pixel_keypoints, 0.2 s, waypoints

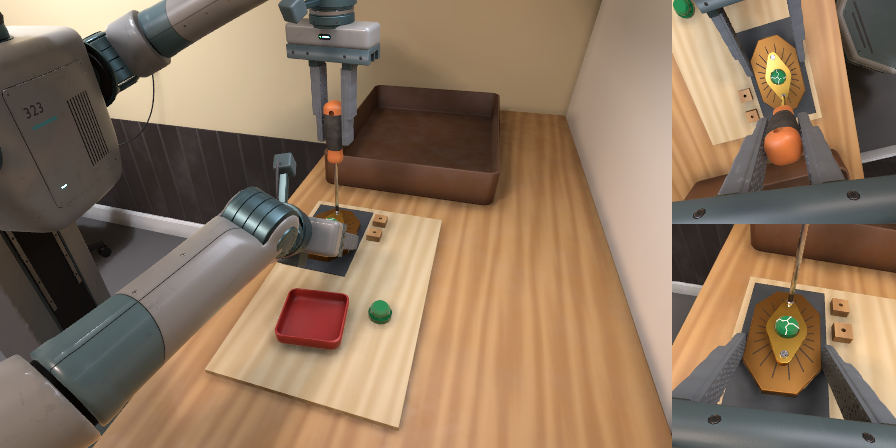R -18 23 705, 26 8 96, 95 16 -27, 88. L -1 -146 665, 3 81 58, -90 -23 36, 33. Base. Camera 1256, -2 -81 -58

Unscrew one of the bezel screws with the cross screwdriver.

R465513500463511498515524502 L494253501492369480502365522 B499499500
